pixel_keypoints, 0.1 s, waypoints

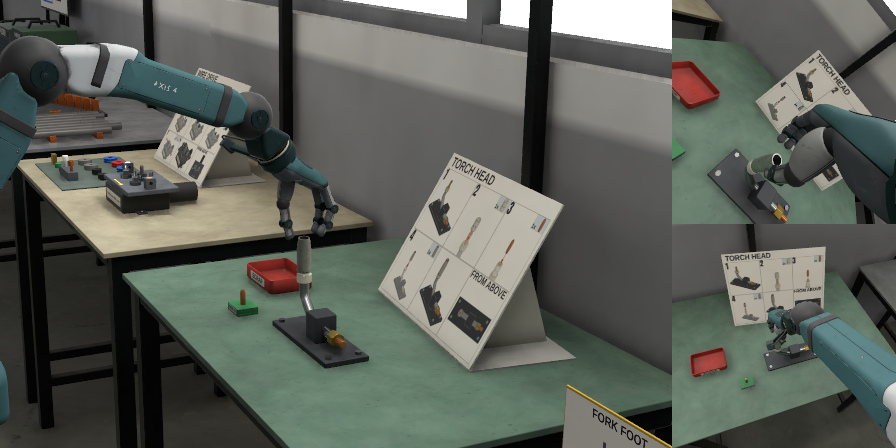R -55 8 1905, -1 97 26, 83 -14 54, 40, tips 15 19 125, 21 74 125, 4 75 126. Camera 693, 1 -97 -26

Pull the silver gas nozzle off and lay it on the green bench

R467418502453524503481517501t500500500i500500500m500500500
